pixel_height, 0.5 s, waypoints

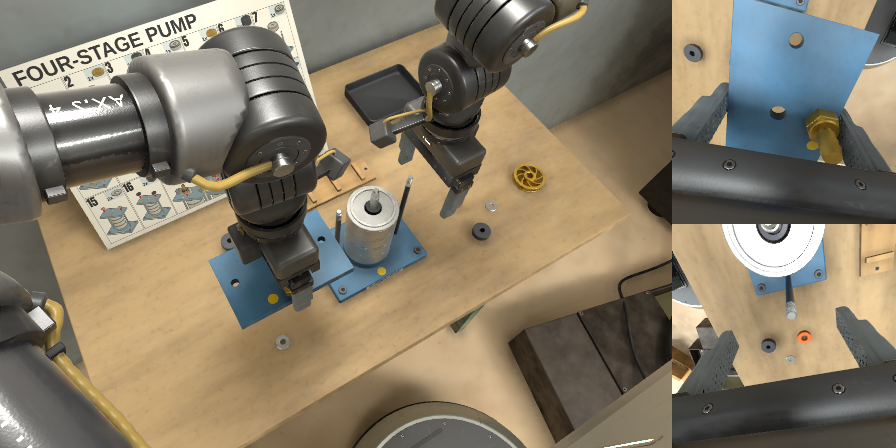R 146 576 395, 0 100 0, -50 0 87, 95. L -51 542 246, 0 100 0, 50 0 -87, 94. Camera 739, 2 87 49, 100 -3 0

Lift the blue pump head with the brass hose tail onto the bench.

R375192181500500500500 L221339127500500500476
